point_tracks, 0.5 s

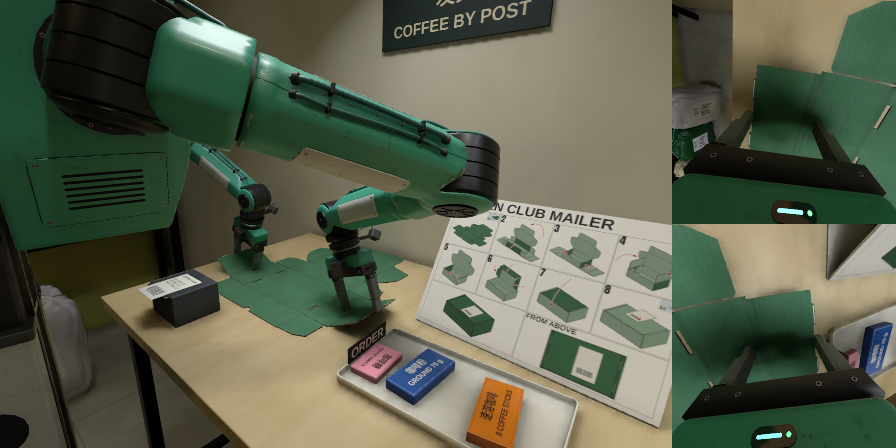R 56 183 834, 26 97 3, 67 -16 -72, 87. L -273 103 1132, -23 84 49, 70 49 -52, 90. Base. Camera 436, -1 -96 -27
0: (346.2, 253.1, 0.831)
1: (343.4, 304.7, 0.873)
2: (378.1, 304.5, 0.795)
10: (250.0, 223.6, 1.074)
11: (256.0, 266.7, 1.104)
12: (235.5, 247.2, 1.161)
base: (0.000, 0.000, 0.000)

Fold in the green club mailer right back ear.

0: (338.2, 254.0, 0.850)
1: (343.3, 307.2, 0.875)
2: (373.5, 299.8, 0.802)
10: (255.6, 227.6, 1.059)
11: (256.6, 268.8, 1.103)
12: (237.8, 246.0, 1.149)
